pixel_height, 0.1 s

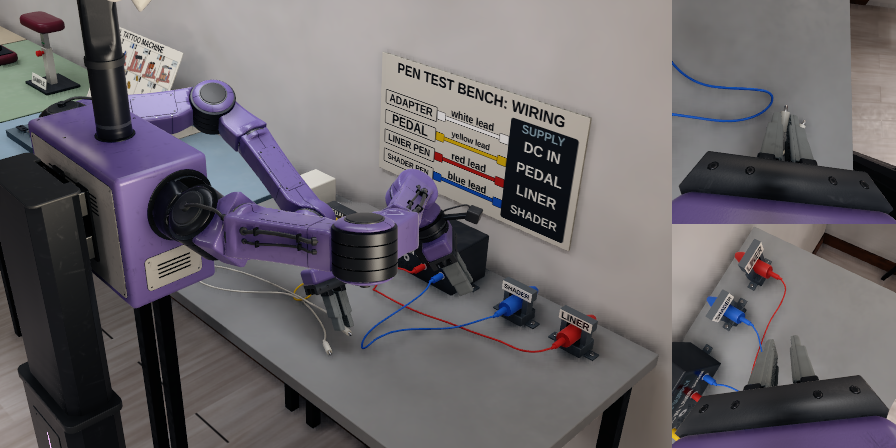R 242 855 1289, 51 86 -6, -12 0 -99, 21. L 16 965 1314, 29 86 -41, -82 0 -58, 11. Base. Camera 1023, 0 49 87, 100 0 0

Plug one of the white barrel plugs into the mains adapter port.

R462282168 L331291088500476500489 B500500500
